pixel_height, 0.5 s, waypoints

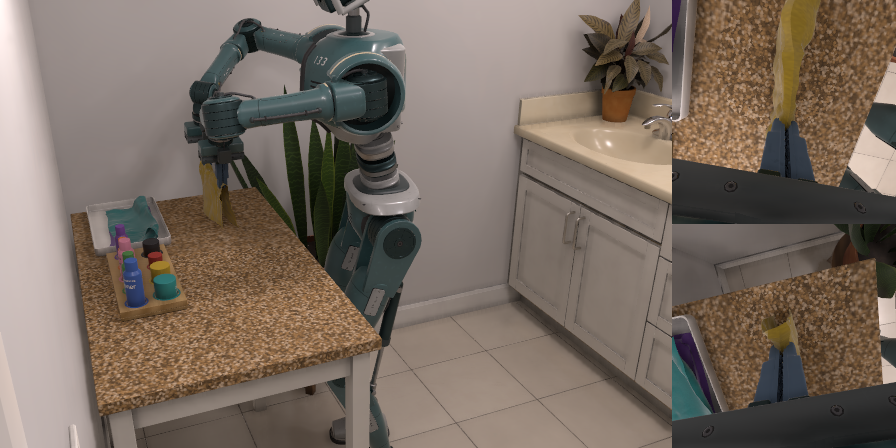R -378 655 1935, -6 99 13, 93 1 38, 2. L -309 657 1765, -6 99 12, 92 1 38, 2. Base. Camera 785, 0 40 91, 100 1 0

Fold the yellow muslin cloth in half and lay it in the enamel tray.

R193145181506500507498 L207162188506500508498 B500500500
